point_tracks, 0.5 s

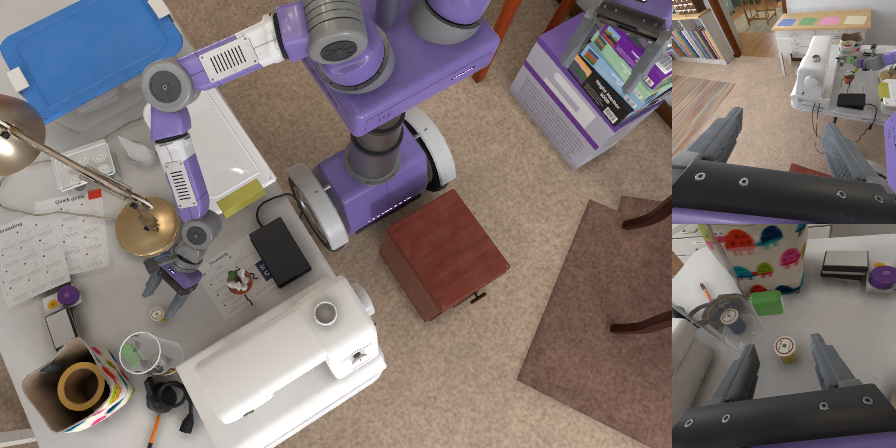R -401 178 1193, -53 75 39, -75 -63 20, 62. L 409 -238 815, -49 84 25, -68 -54 50, 94. Camera 1272, 0 -30 -95
0: (181.1, 263.1, 1.147)
1: (171.5, 313.1, 1.185)
2: (147.0, 289.2, 1.202)
10: (645.8, -2.5, 0.786)
11: (564.2, 56.2, 0.844)
12: (632.1, 85.2, 0.787)

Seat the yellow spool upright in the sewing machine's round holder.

0: (177.8, 275.8, 1.174)
1: (168.6, 324.3, 1.213)
2: (144.6, 300.8, 1.229)
10: (645.7, -2.3, 0.785)
11: (564.1, 56.4, 0.844)
12: (632.0, 85.3, 0.787)
